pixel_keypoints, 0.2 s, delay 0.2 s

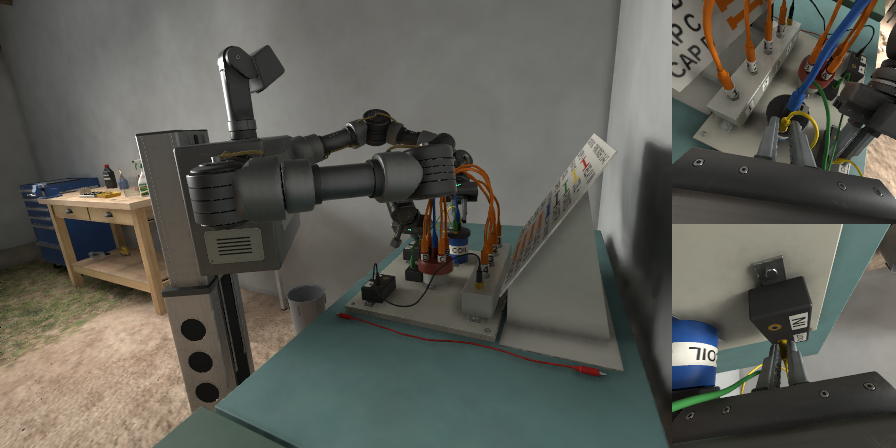R 269 46 1134, 44 48 76, -85 -6 53, 10. L 374 -17 1073, -13 87 -47, -96 1 29, 16. Base. Camera 1237, -9 -96 -26

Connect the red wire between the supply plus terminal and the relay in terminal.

R571492496589521493575518499 L620439500613487502629487500 B500500500
